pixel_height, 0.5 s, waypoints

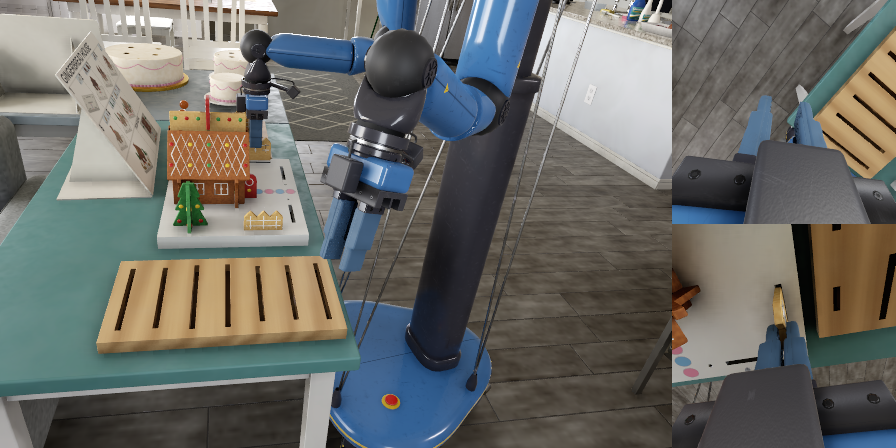R -154 468 1176, 0 100 0, -19 0 98, 7. L 39 331 500, -19 94 -28, -63 10 77, 26. Base. Camera 549, 5 50 86, 100 -9 0

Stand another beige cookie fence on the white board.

R255143074500500500501 L341254217 B500500500
